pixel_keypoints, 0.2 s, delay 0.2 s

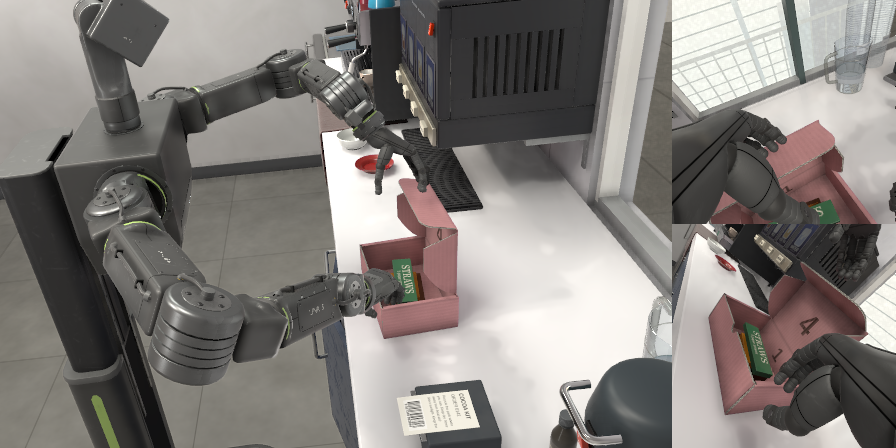R 76 147 1154, 23 64 73, 49 -73 49, 22, tips 13 22 104, 18 57 105, 3 57 105, -10 58 102, -23 58 92. L 122 -68 1191, 5 99 10, -100 6 -6, 71, tips 13 3 104, 18 -81 105, 4 -80 105, -11 -81 102, -23 -81 89. Base. Camera 1725, -8 -85 -51

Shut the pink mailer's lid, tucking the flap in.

R551572500557633510563603509t500500500i500499500m500499500r500500500l500500500 L592342512560432503605442510t500499500i500500501m500500500r500500500l500500500 B500500500
